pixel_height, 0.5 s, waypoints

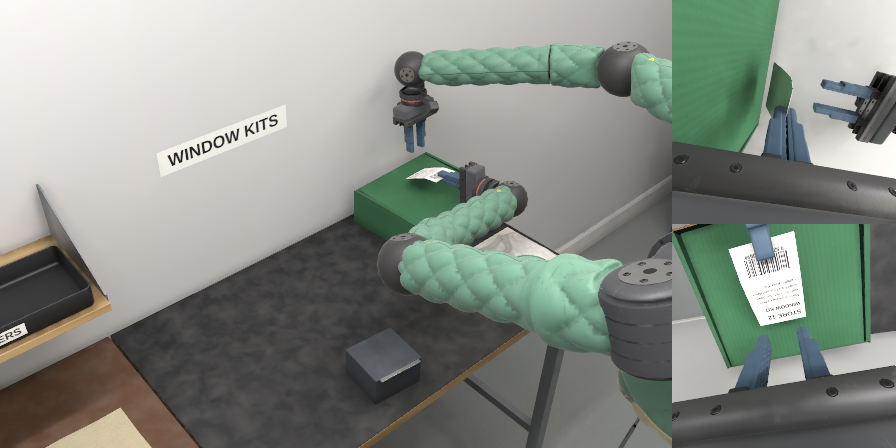R 194 1001 1709, 8 99 -9, -73 0 -68, 30. L 264 1056 1639, -67 14 73, -9 -99 10, 0. Base. Camera 1223, -1 59 81, 100 2 0

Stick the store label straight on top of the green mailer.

R414149207 L439179155
